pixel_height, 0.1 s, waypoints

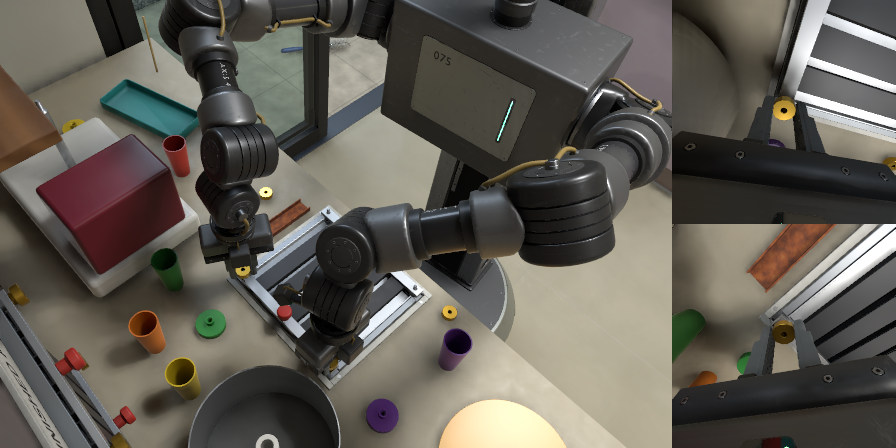R -137 839 492, 0 100 0, 97 0 26, 24. L 17 840 329, -2 100 -3, 68 4 73, 24. Base. Camera 886, 3 82 58, 100 -3 0

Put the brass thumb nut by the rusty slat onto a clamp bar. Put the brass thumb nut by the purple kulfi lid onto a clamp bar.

R242268046500579500494 L330359045498579497494 B500500500
